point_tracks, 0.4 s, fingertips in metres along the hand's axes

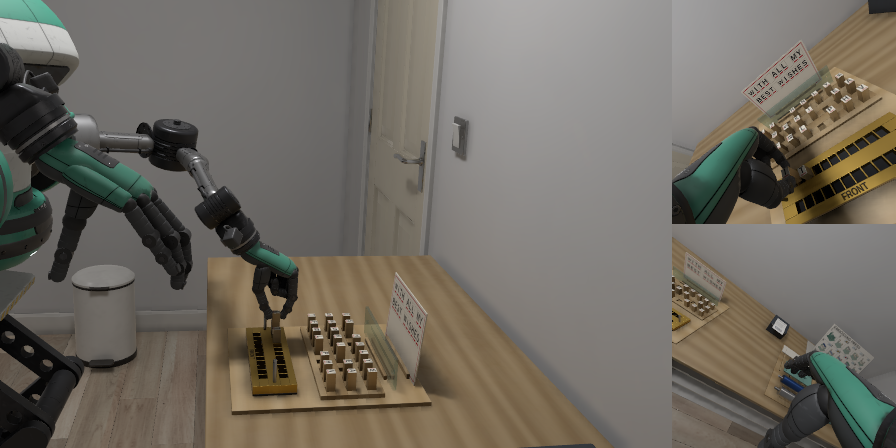R -216 47 719, -4 97 26, 99 1 11, 96, tips 15 -12 123, 21 106 124, 4 106 125, -13 107 122, -28 104 102. L -109 162 1323, -4 96 26, -98 2 -21, 3, tips 15 -34 123, 16 -58 125, 7 -45 63, -10 -42 56, -22 -42 51. Base. Camera 579, 4 -97 -26
0: (114.1, 150.3, 0.688)
1: (57.9, 269.3, 0.712)
2: (177.6, 270.1, 0.725)
3 thumb: (0.015, -0.012, 0.123)
4 index: (0.021, 0.106, 0.124)
5 middle: (0.004, 0.106, 0.125)
6 ring: (-0.013, 0.107, 0.122)
7 little: (-0.028, 0.104, 0.102)
10: (276.6, 248.7, 1.291)
11: (269.3, 311.5, 1.320)
12: (281.6, 311.0, 1.325)
13 thumb: (0.015, -0.034, 0.123)
14 index: (0.016, -0.058, 0.125)
15 middle: (0.007, -0.045, 0.063)
16 ring: (-0.010, -0.042, 0.056)
17 little: (-0.022, -0.042, 0.051)
base: (0.000, 0.000, 0.000)

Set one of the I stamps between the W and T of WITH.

0: (113.7, 150.3, 0.688)
1: (57.7, 269.3, 0.712)
2: (177.4, 270.1, 0.725)
10: (276.6, 251.4, 1.292)
11: (270.1, 314.1, 1.321)
12: (280.9, 313.6, 1.326)
13 thumb: (0.016, -0.043, 0.121)
14 index: (0.017, -0.050, 0.122)
16 ring: (-0.011, -0.042, 0.056)
17 little: (-0.021, -0.041, 0.052)
